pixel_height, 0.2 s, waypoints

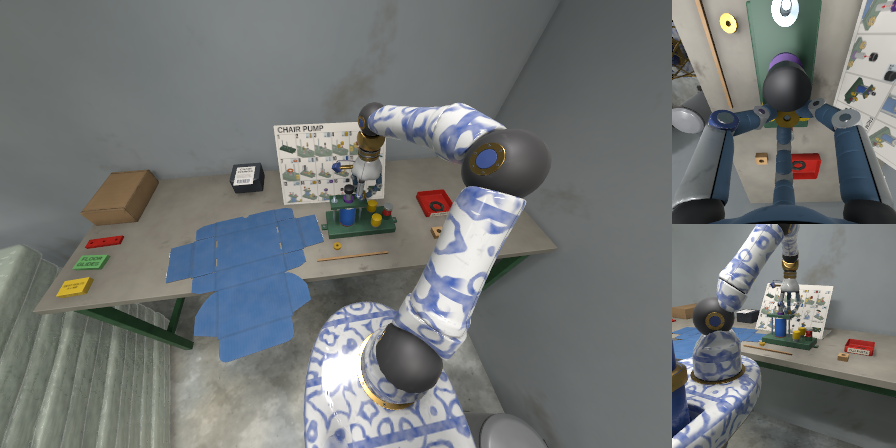R 90 517 538, 0 100 1, 40 -1 92, 20, tips 0 -16 145, 19 11 146, -14 8 146. Base. Head -10 51. Camera 680, 0 78 62, 100 0 0

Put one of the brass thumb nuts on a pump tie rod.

R363193163500492500486t500499500i500500501m501500500 B500500500 E499499
